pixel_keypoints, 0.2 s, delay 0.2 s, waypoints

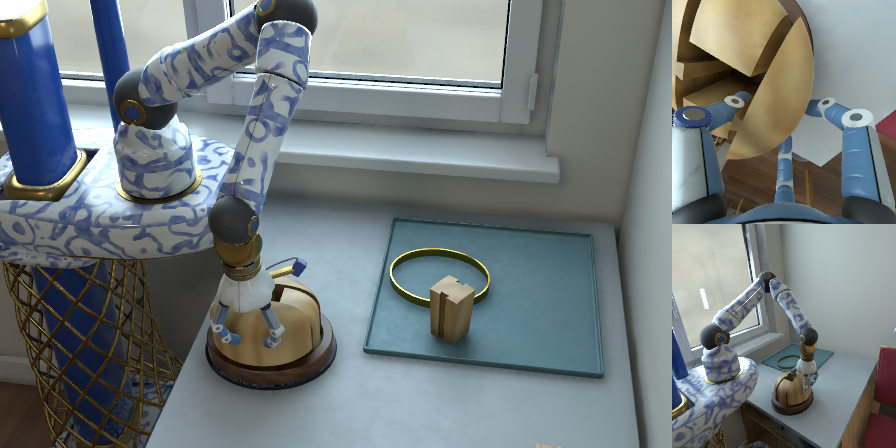R -136 178 1488, 6 73 68, -16 68 -72, 60, tips 0 -48 146, 27 18 145, -28 18 145. Base. Camera 1112, -2 -82 -57

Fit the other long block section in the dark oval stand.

R409583500422636496414679503t500528493i493479493m507480494 B500500500
